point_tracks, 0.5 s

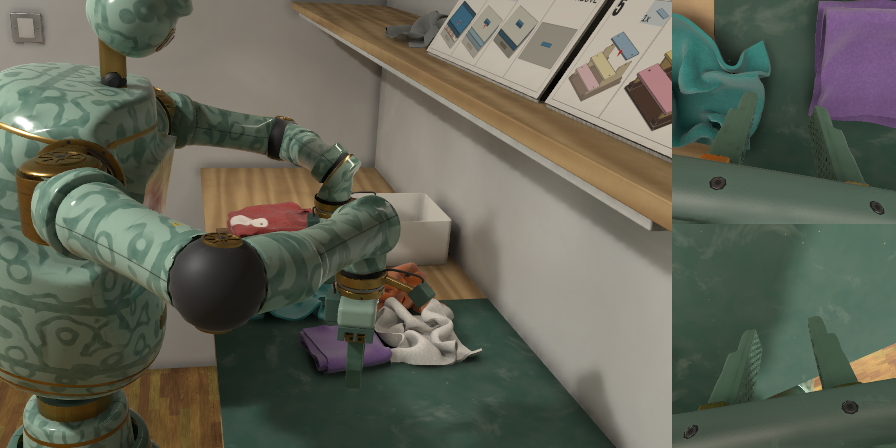R 26 201 1020, -5 94 35, -11 34 -93, 39. L -15 89 1401, -7 90 43, 12 44 -89, 43. Base. Camera 693, 5 -94 -35
0: (359.2, 289.8, 0.979)
1: (355.5, 357.4, 1.048)
2: (351.9, 379.8, 0.993)
10: (331.3, 212.4, 1.349)
11: (328.7, 277.9, 1.373)
12: (325.1, 261.6, 1.429)
base: (0.000, 0.000, 0.000)

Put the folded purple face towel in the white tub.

0: (359.2, 289.9, 0.978)
1: (355.5, 357.4, 1.048)
2: (351.9, 379.9, 0.993)
10: (352.7, 247.6, 1.274)
11: (350.4, 314.6, 1.306)
12: (340.2, 294.4, 1.358)
base: (0.000, 0.000, -0.001)
